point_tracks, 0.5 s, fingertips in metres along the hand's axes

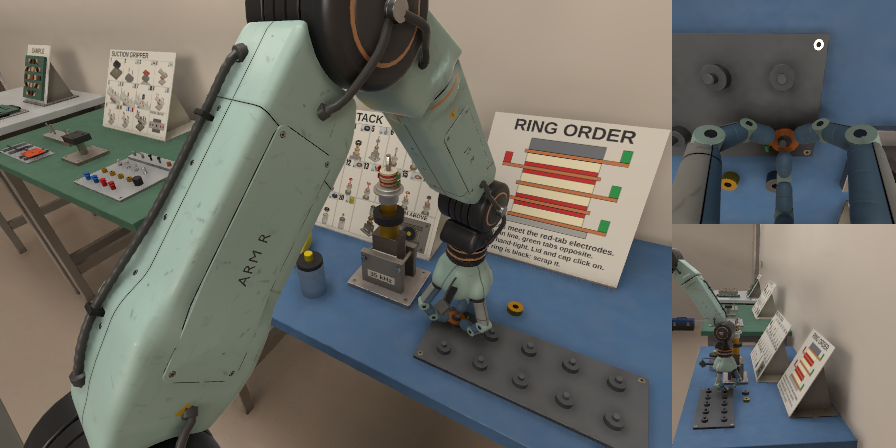R 216 172 678, 9 82 56, -44 -48 76, 25, tips 0 -20 133, 18 10 132, -18 11 132. Base. Camera 559, -8 -82 -57
0: (462.3, 268.3, 0.610)
1: (464.2, 327.1, 0.661)
2: (447.0, 310.3, 0.695)
3 thumb: (0.000, -0.020, 0.133)
4 index: (0.018, 0.010, 0.132)
5 middle: (-0.018, 0.011, 0.132)
base: (0.000, 0.000, 0.000)

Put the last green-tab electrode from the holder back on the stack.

0: (462.9, 264.1, 0.605)
1: (464.1, 323.1, 0.657)
2: (447.9, 307.6, 0.689)
3 thumb: (0.000, -0.018, 0.132)
4 index: (0.017, 0.009, 0.131)
5 middle: (-0.017, 0.010, 0.131)
